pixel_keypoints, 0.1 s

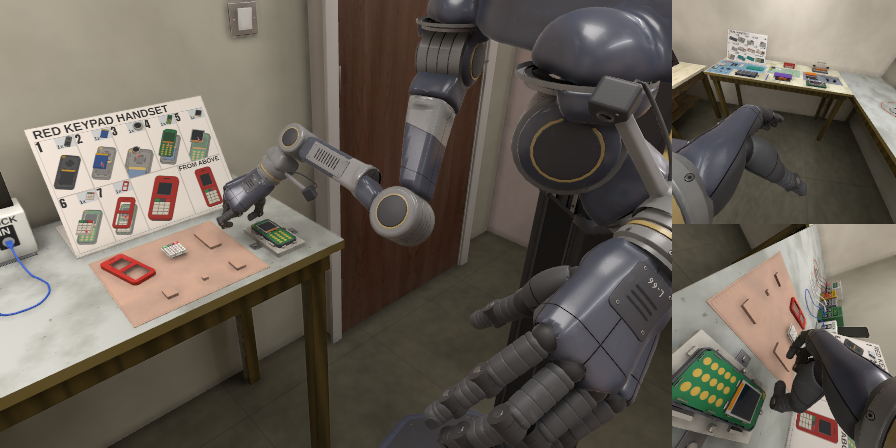R -220 -2 1098, -32 58 75, -76 31 -57, 24, tips 16 20 107, 16 74 107, 6 44 72, -10 41 62, -21 39 56. L 97 102 355, -63 50 60, 44 -40 80, 96, tips 15 12 123, 21 -106 124, 4 -106 125, -13 -107 122, -28 -104 102. Base. Camera 1401, -1 -87 -49

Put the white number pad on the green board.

R389451482389497484372506483t500500500i500500500m500500501r500500502l501499501 L789605499645640499608791499 B500500500
